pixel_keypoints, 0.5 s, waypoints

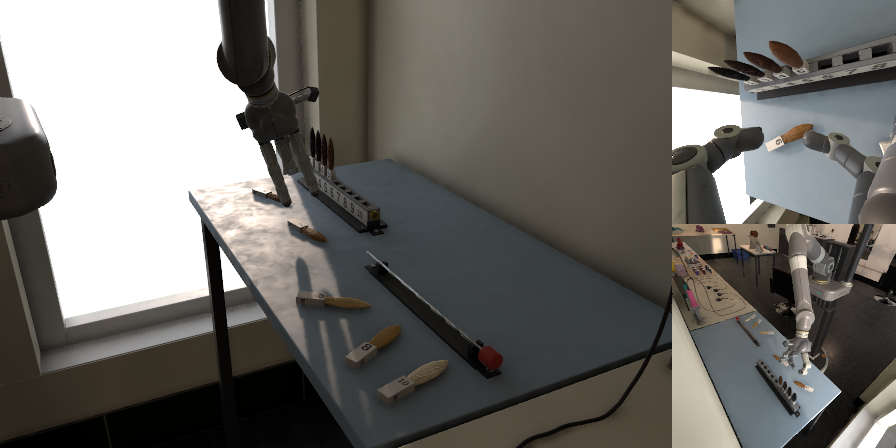R -101 -146 1312, 20 53 82, 26 78 -57, 43, tips 0 -34 158, 30 124 157, 0 32 160, -30 124 157. Camera 500, -2 -92 -40

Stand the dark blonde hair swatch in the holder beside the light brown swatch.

R434335513440374513436406518t500500500i500500500m500500500r500500501
